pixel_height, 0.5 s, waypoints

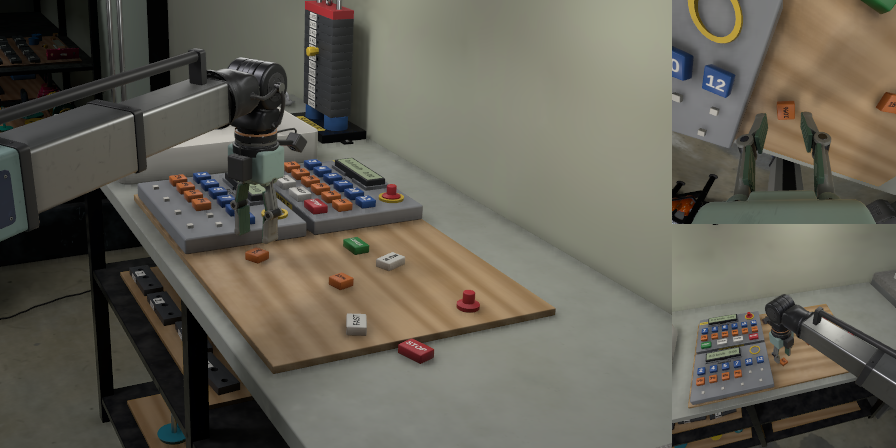R -108 556 1401, 0 100 0, 80 0 -60, 43. Base. Camera 618, 1 36 93, 100 -3 0

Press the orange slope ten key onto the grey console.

R256235051500499500500 B500501500
